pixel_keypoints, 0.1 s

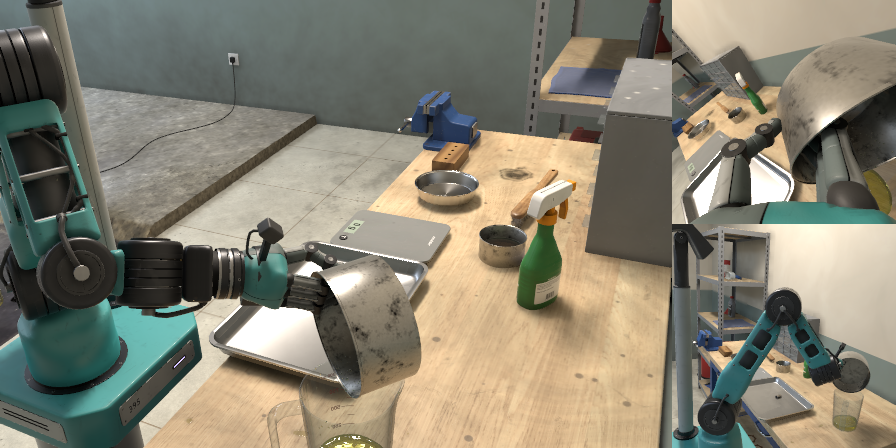R 5 62 825, 95 3 32, 20 72 -66, 0, tips 0 -8 120, 19 9 123, 0 5 120, -19 7 122. Camera 704, -4 -88 -47

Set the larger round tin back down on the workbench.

R418554497507562511510580510t500518490i500489495m500487492r500493497
